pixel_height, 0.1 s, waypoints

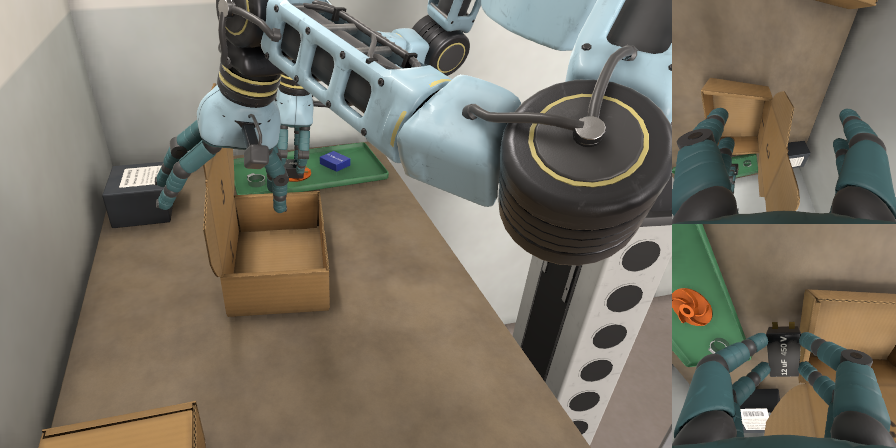R -88 430 858, -13 99 -1, 14 1 -99, 30, tips 19 -23 130, 19 23 131, -19 24 131, -19 -23 130. L -134 304 532, -32 94 15, -91 -25 -33, 112, tips 19 66 131, 19 -66 131, -19 -66 131, -19 66 131. Base. Camera 554, 0 55 83, 100 1 0

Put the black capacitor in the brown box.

R287180123499503500485t500512497i500480494m500481494r500519494 L223189250500499499500t500500500i500500500m500500500r500500500 B500500500
